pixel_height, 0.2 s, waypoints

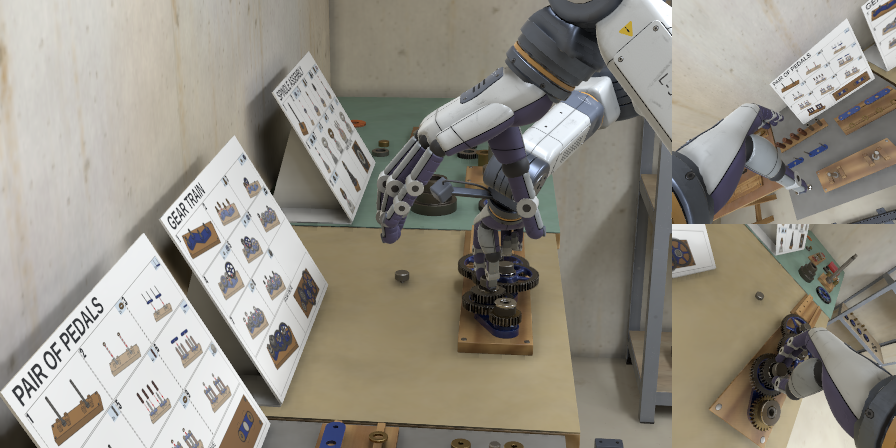R 220 641 1571, 0 100 0, -5 0 100, 21, tips 14 28 125, 24 64 125, 7 64 125, -10 42 56, -22 42 51. L 101 310 879, 0 100 0, 99 0 -13, 96, tips 15 12 123, 21 -106 124, 4 -106 125, -13 -107 122, -28 -104 102. Base. Camera 727, -1 33 94, 100 2 0

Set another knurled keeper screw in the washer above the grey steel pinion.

R488275087500445500508t500497500i500504500m500504500r500500500l501499500 L464222417 B500500500
